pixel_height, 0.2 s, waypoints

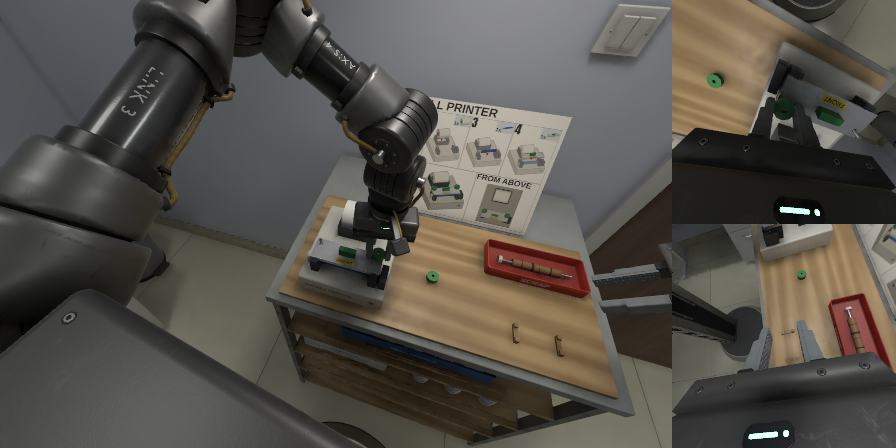R 417 406 217, -67 71 22, 31 0 95, 36. L 87 484 348, 0 100 0, -99 0 14, 26. Base. Camera 606, 0 75 66, 100 0 0

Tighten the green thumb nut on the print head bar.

R606292200500500500500 L378252122500505500488 B500500500
